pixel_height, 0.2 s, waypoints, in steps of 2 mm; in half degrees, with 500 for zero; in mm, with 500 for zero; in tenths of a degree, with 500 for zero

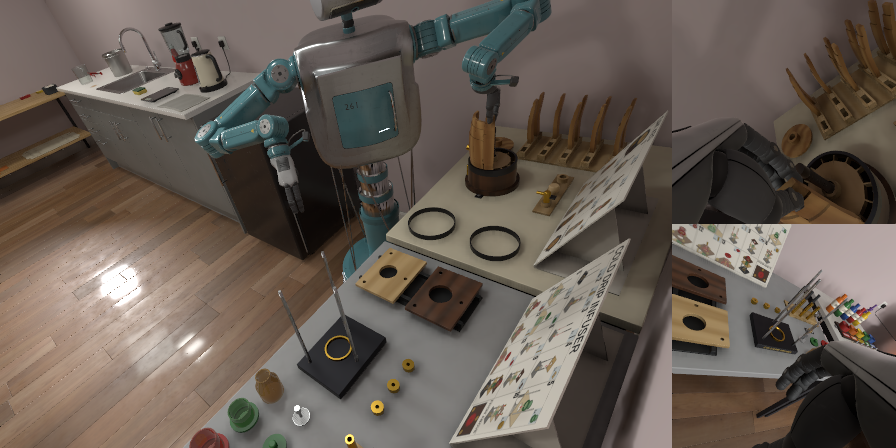R -244 613 951, 0 100 0, 12 0 -99, 59, tips 15 10 124, 24 84 125, 6 84 125. L 355 552 1122, -2 100 -2, -45 -3 -89, 3, tips 15 -37 123, 23 -54 125, 6 -55 124. Base. Camera 1575, -13 60 79, 98 21 0

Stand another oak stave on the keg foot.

R297200481500500500501t500500500i500501500m500500500 L490118509499500501497t509450463i493528484m498525483 B500500500
